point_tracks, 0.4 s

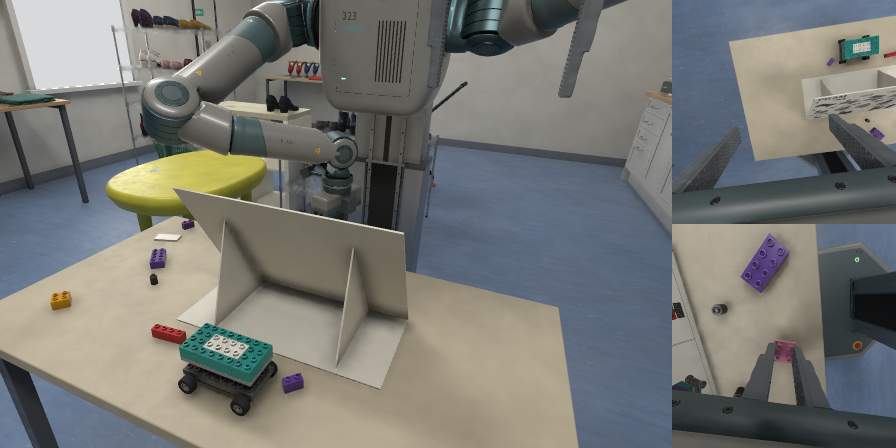R -1 74 961, -3 91 42, 63 -31 71, 24. L 180 -160 439, -3 91 42, -92 -19 34, 128. Base. Camera 1249, 3 -91 -42
0: (335.8, 207.8, 0.911)
1: (328.6, 256.4, 0.946)
2: (340.1, 249.8, 0.977)
10: (520.8, -49.0, 0.388)
11: (429.6, 75.6, 0.464)
12: (570.6, 84.4, 0.414)
base: (0.000, 0.000, 0.000)

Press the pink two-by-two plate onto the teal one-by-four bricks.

0: (326.2, 167.0, 0.823)
1: (320.3, 221.7, 0.861)
2: (329.9, 216.9, 0.886)
10: (520.9, -49.0, 0.388)
11: (429.7, 75.6, 0.464)
12: (570.7, 84.4, 0.414)
